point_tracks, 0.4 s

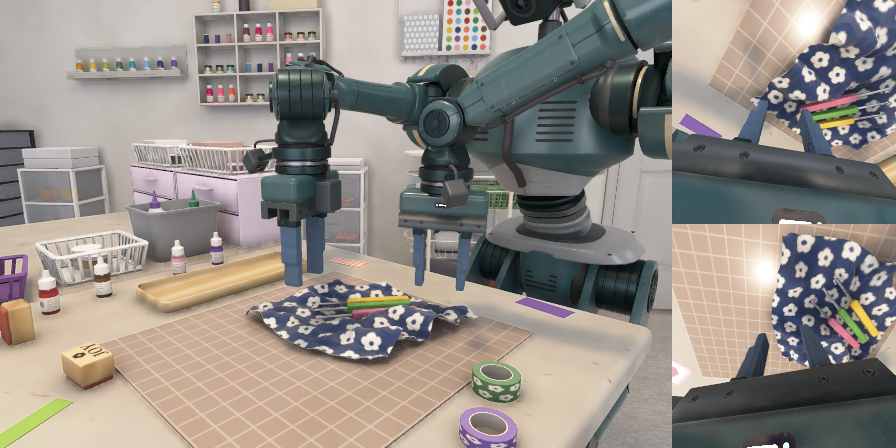R -39 57 562, 1 98 21, 43 -19 88, 44. L 143 74 619, 0 97 23, -95 -7 31, 44. Base. Camera 271, -1 -98 -21
0: (301.3, 172.4, 0.537)
1: (290.5, 276.2, 0.534)
2: (315.9, 261.8, 0.590)
10: (443.6, 190.8, 0.591)
11: (415.6, 274.6, 0.629)
12: (462.8, 279.8, 0.609)
base: (0.000, 0.000, 0.000)

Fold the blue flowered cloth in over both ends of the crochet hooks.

0: (370.0, 196.3, 0.497)
1: (354.6, 307.8, 0.496)
2: (382.6, 290.6, 0.548)
10: (474.7, 192.7, 0.585)
11: (444.6, 279.8, 0.612)
12: (492.0, 280.8, 0.609)
